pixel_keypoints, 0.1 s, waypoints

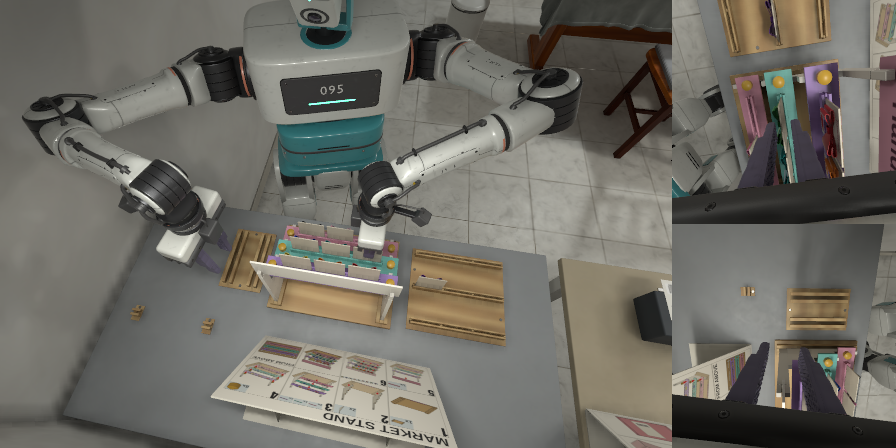R -240 68 716, 2 46 89, 31 -84 43, 40. L 78 55 803, 2 47 88, -18 87 -45, 20. Base. Camera 1730, -2 -47 -88

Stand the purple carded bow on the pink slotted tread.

R363509500376567501390529500 L542496486536548485540520490 B500500500
